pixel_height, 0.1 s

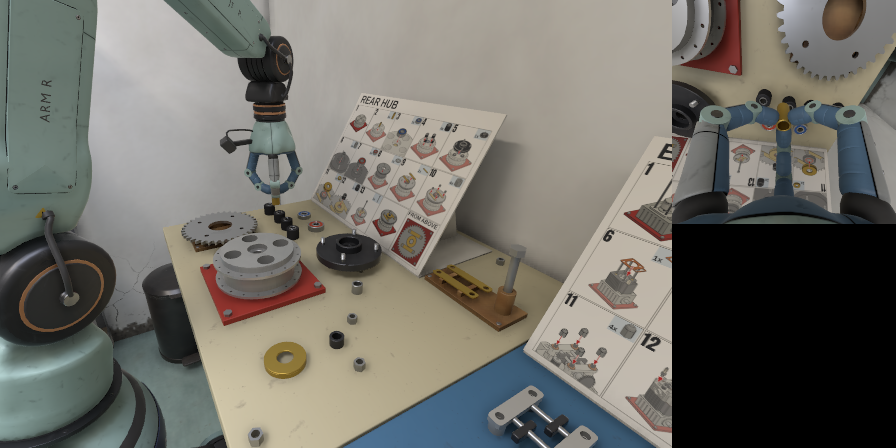R -121 255 685, 0 100 1, -18 -1 98, 11, tips 0 -15 132, 12 6 132, -11 6 132. Base. Camera 345, 0 42 91, 100 -1 0

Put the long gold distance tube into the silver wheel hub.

R270201097499500500489t500504498i494496496m506497496 B500500500
